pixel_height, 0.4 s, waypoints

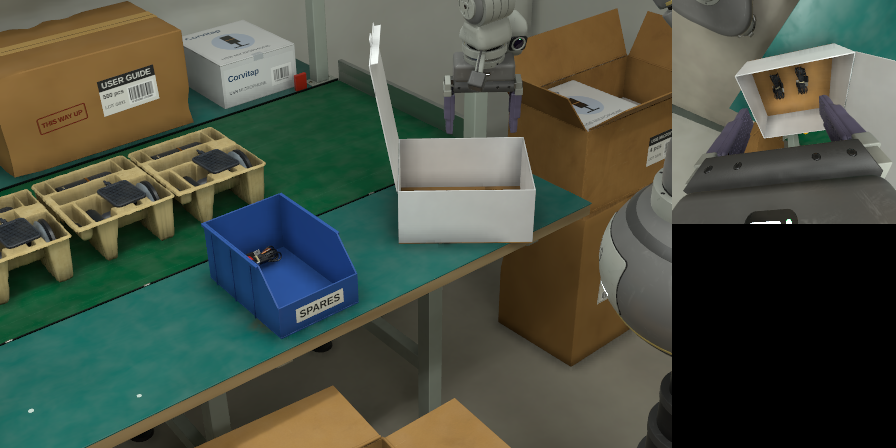R 208 696 1460, 1 99 14, -100 0 6, 94. Camera 916, -3 52 86, 100 5 0

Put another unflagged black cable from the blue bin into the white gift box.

done
